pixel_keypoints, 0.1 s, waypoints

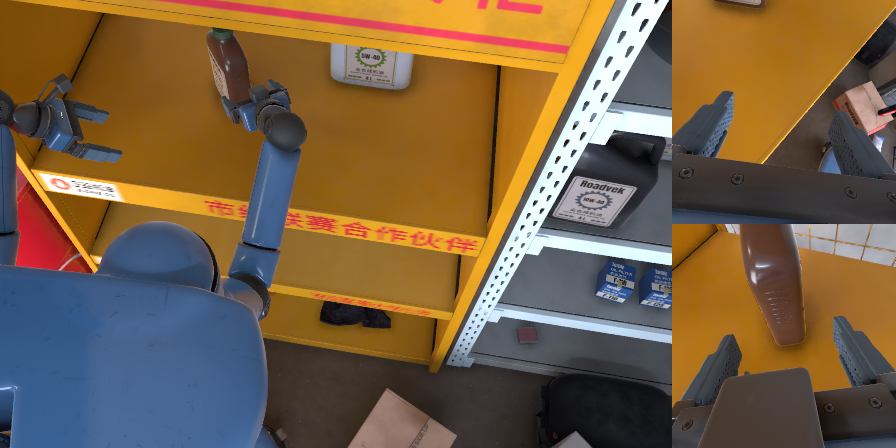R -182 -271 1416, -40 -45 80, 89 -39 23, 94. L -455 -175 1336, 63 11 77, 40 80 -44, 94. Camera 2186, 1 -49 -87

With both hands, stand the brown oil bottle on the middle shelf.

R431335502 L214347501
